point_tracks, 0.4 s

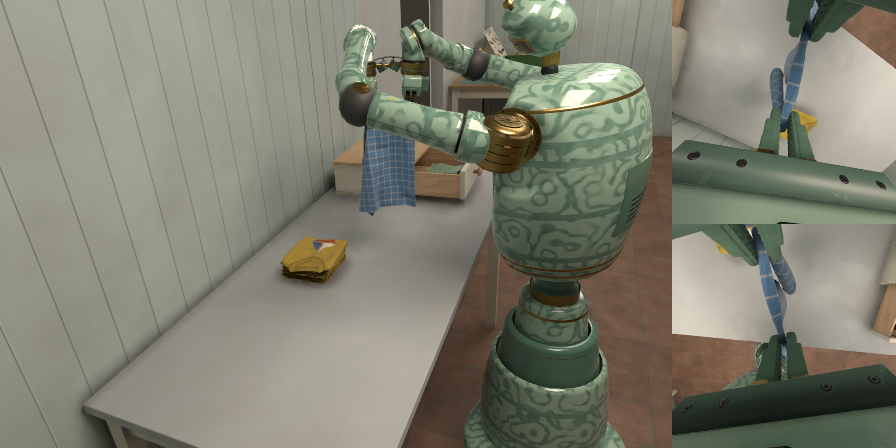R 199 -290 1382, -3 90 44, 12 -44 89, 9. L 101 -289 1398, 19 89 42, -14 45 -88, 11. Base. Camera 1558, -9 -90 -43
0: (411.4, 72.8, 1.329)
1: (407.1, 118.9, 1.370)
2: (407.0, 116.3, 1.395)
10: (364.1, 75.7, 1.347)
11: (370.9, 120.7, 1.384)
12: (371.7, 117.8, 1.411)
base: (0.000, 0.000, 0.000)

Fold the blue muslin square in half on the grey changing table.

0: (411.4, 72.7, 1.329)
1: (407.2, 118.7, 1.371)
2: (407.1, 116.4, 1.393)
10: (364.1, 75.8, 1.347)
11: (370.9, 120.6, 1.386)
12: (371.6, 118.2, 1.408)
base: (0.003, -0.041, 0.201)
